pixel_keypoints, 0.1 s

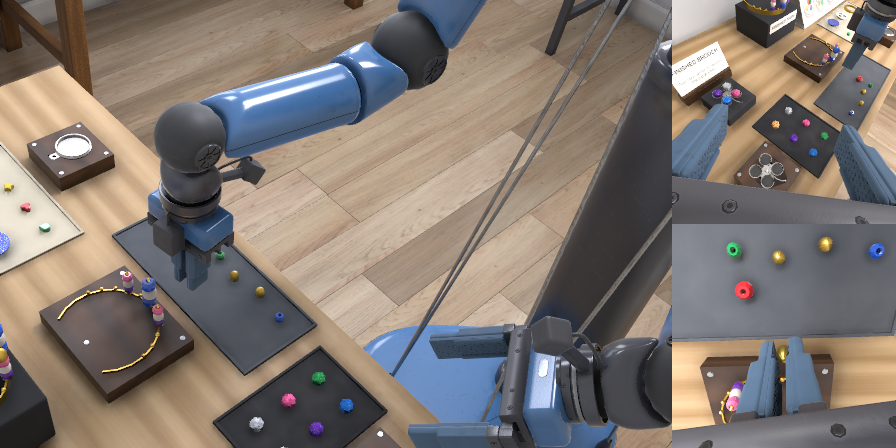R -182 62 1012, -12 69 72, 79 51 -35, 11. L 94 156 757, -88 12 46, 27 -68 69, 94. Base. Camera 861, 12 -69 -72

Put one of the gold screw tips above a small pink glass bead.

R326451481321548480335559485 L725739500 B500500500
